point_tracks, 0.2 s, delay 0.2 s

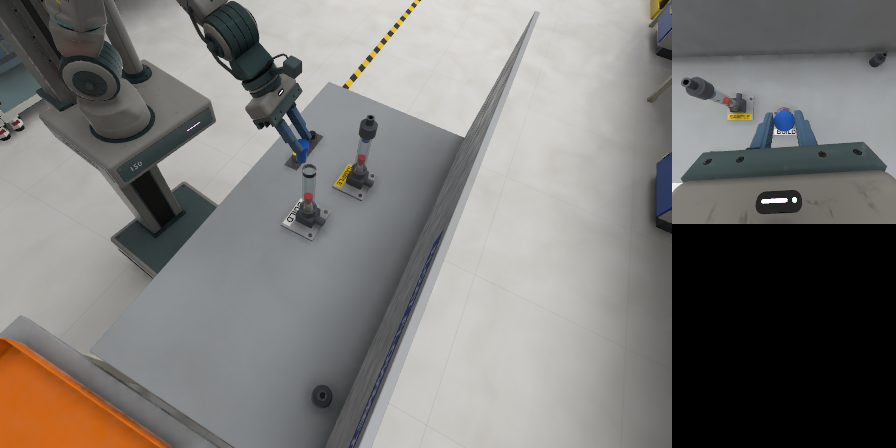R -73 -172 698, 44 64 63, -39 77 -51, 29. Camera 1664, 9 -51 -85
0: (266.4, 87.5, 0.622)
1: (304.9, 132.0, 0.710)
2: (294.2, 147.4, 0.685)

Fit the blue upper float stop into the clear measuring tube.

0: (261.6, 88.7, 0.635)
1: (296.8, 136.7, 0.715)
2: (292.4, 142.8, 0.705)
